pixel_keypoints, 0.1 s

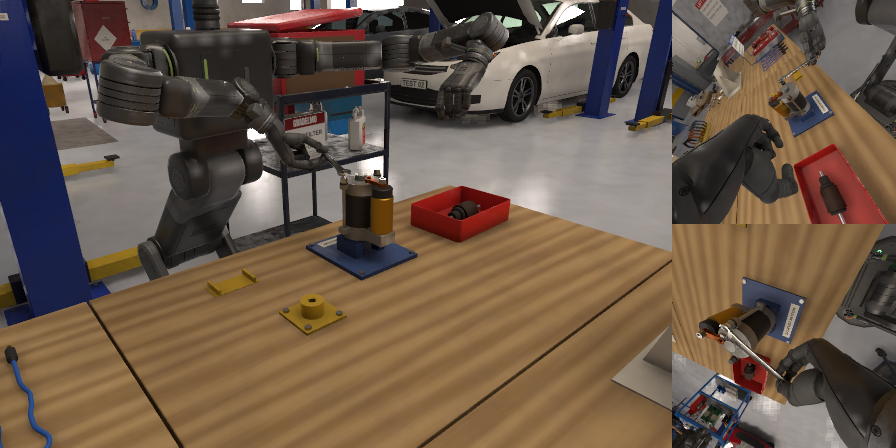R -29 -168 1157, 97 1 25, -7 97 25, 0, tips 15 44 123, 23 60 125, 5 57 125, -11 43 56, -22 42 51. L 277 -245 1193, 2 92 39, 73 -28 63, 15, tips 17 -26 107, 17 -68 108, 6 -43 74, -10 -40 66, -21 -39 60. Base. Camera 1312, -2 -92 -39

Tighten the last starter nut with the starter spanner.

R435386500487383500486396500t498512495i499493498m500494497r500500500l501499501 L617268500619343502608348498t500501500i500499500m500500500r500500499l500500500 B500500500
